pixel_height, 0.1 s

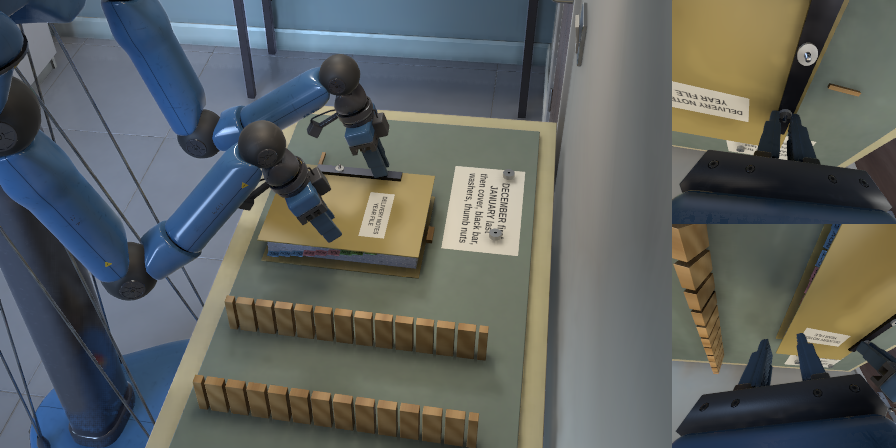R -74 1056 1140, 41 91 12, -28 0 96, 36. L 23 1121 1372, 31 95 -4, 14 0 99, 15. Base. Camera 1214, -4 68 73, 100 6 0

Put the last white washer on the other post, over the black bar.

R327224159 L379166094500499501510 B500500500
